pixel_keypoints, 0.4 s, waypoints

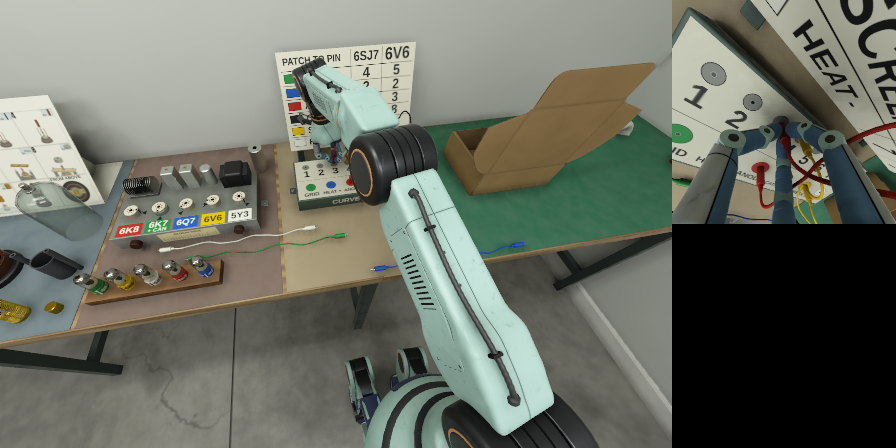R -8 -211 799, 18 47 86, 89 -46 6, 7, tips 0 -11 146, 10 5 147, -10 5 147. Base. Head -10 56. Camera 621, 0 -56 -83

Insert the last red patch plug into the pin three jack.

R488358513491407511502399512t500523486i470484476m529484477 B500500500
